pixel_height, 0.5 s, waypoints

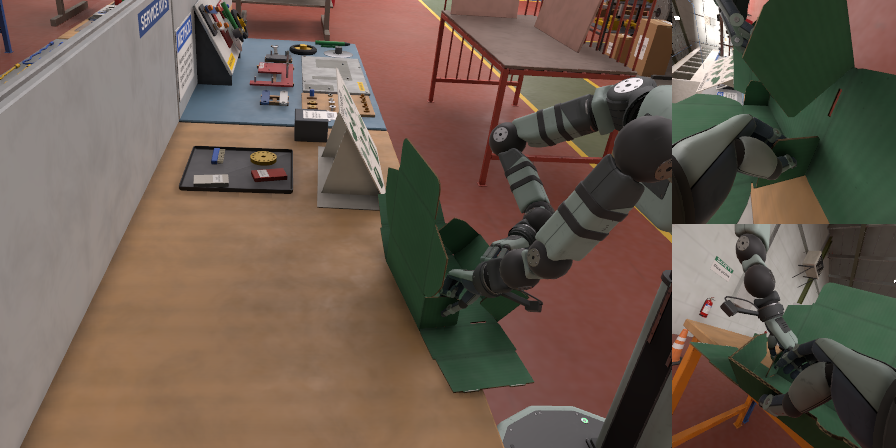R 387 684 1005, -27 68 -68, -73 -60 -31, 42, tips 12 11 104, 18 65 105, 3 66 105, -10 66 103. L 262 704 924, -47 88 -7, 19 2 -98, 0, tips 8 -33 103, 19 -43 105, 4 -42 103, -8 -36 47. Base. Camera 747, 3 49 87, 100 -7 0

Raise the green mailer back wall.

R482275078500514460488t501508500i500500500m500500500r500501500 L447314033500501497500t510465479i495518491m500514492r500500500 B500500500
